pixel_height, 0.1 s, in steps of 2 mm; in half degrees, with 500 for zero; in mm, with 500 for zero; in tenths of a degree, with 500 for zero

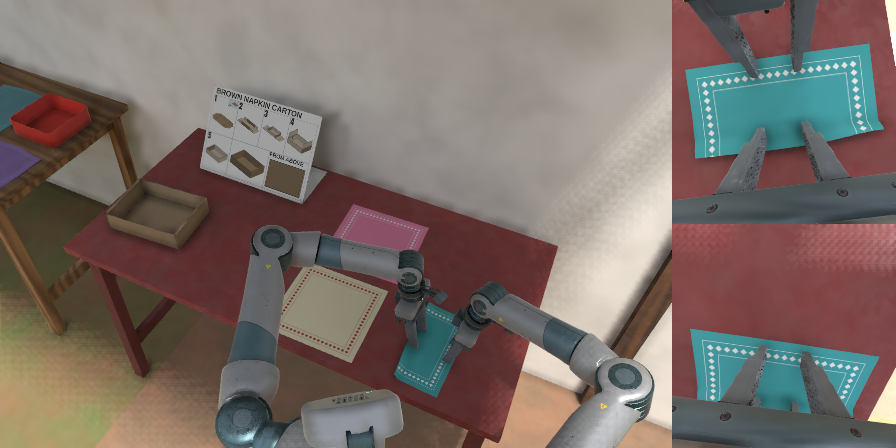R 336 1337 873, -18 98 10, -47 0 -88, 48. L 250 1336 919, 19 98 -10, -47 0 -88, 50. Base. Camera 2158, 1 70 71, 100 -2 0

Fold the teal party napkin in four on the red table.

R450350410500500500500 L417335410500500500497 B500500500
